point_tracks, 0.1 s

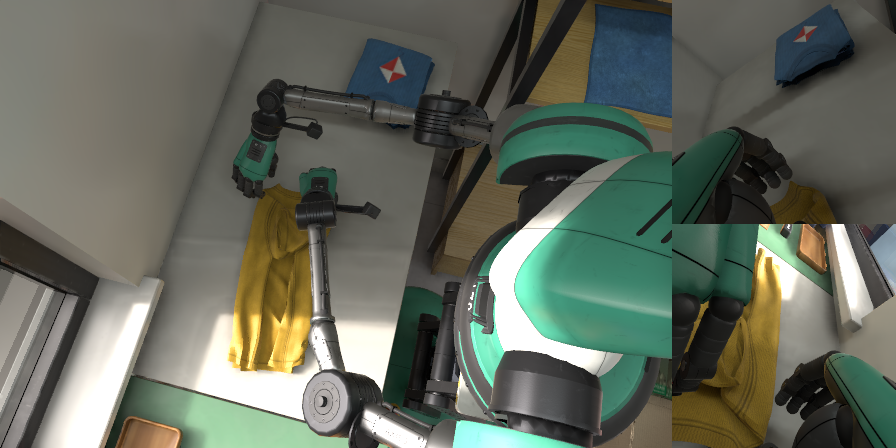R -158 -92 1229, -1 33 94, -45 84 -30, 36, tips 15 21 124, 21 72 125, 4 72 125, -12 73 122, -27 74 109. L -18 -56 1197, 1 30 95, -1 95 -30, 40, tips 15 -19 124, 21 -75 125, 4 -74 125, -12 -75 121, -27 -77 110. Base. Camera 1199, 0 -33 -94
0: (257.7, 157.9, 1.116)
1: (270.6, 171.5, 1.237)
2: (258.3, 192.0, 1.220)
3: (0.015, 0.021, 0.124)
4: (0.021, 0.072, 0.125)
5: (0.004, 0.072, 0.125)
6: (-0.012, 0.073, 0.122)
7: (-0.027, 0.074, 0.109)
10: (325.5, 176.1, 1.083)
11: (326.7, 210.3, 1.188)
12: (327.1, 184.3, 1.206)
13: (0.015, -0.019, 0.124)
14: (0.021, -0.075, 0.125)
15: (0.004, -0.074, 0.125)
16: (-0.012, -0.075, 0.121)
17: (-0.027, -0.077, 0.110)
base: (0.000, 0.000, 0.000)

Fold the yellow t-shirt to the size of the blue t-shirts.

0: (258.7, 158.8, 1.124)
1: (271.2, 172.5, 1.246)
2: (259.4, 193.2, 1.228)
7: (-0.027, 0.075, 0.109)
10: (326.4, 175.3, 1.092)
11: (326.8, 209.3, 1.197)
12: (327.8, 183.5, 1.215)
